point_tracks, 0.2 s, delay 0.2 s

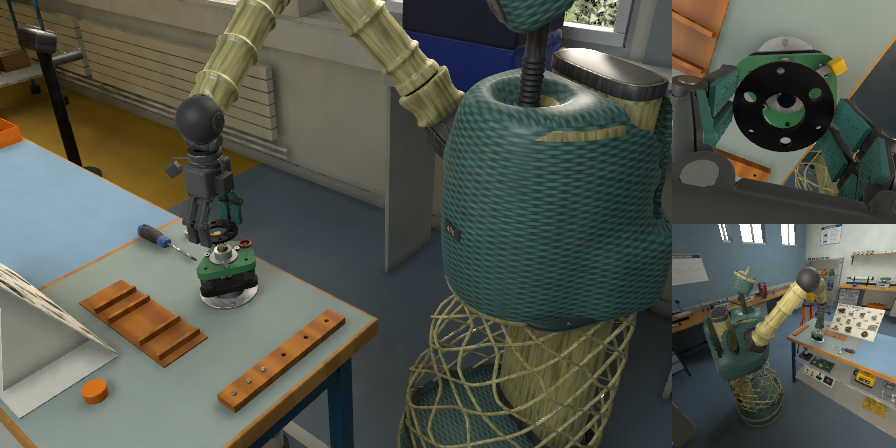R -241 8 1221, 2 85 52, 49 -47 74, 84. Base. Camera 805, -3 -85 -53
0: (207.0, 173.4, 1.158)
1: (197.9, 239.5, 1.183)
2: (231.0, 215.0, 1.260)
base: (0.000, 0.000, 0.000)

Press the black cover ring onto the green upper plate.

0: (210.6, 180.2, 1.168)
1: (203.3, 244.4, 1.197)
2: (233.5, 222.0, 1.265)
